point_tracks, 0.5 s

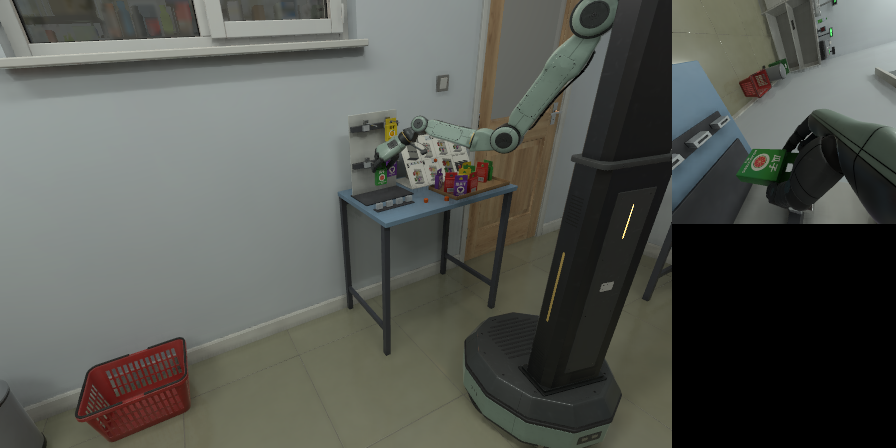R 211 -260 1559, -20 49 85, -91 24 -35, 34, tips 19 20 149, 20 92 150, 8 54 76, -13 51 67. Base. Camera 622, -8 -90 -43
0: (388.7, 150.1, 1.458)
1: (385.1, 166.5, 1.569)
2: (375.2, 168.6, 1.550)
3: (0.019, 0.020, 0.149)
4: (0.020, 0.092, 0.150)
5: (0.008, 0.054, 0.076)
6: (-0.013, 0.051, 0.067)
base: (0.000, 0.000, 0.000)

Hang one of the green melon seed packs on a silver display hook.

0: (385.2, 148.7, 1.481)
1: (380.5, 165.2, 1.589)
2: (373.4, 166.7, 1.575)
3: (0.020, 0.031, 0.147)
4: (0.020, 0.082, 0.149)
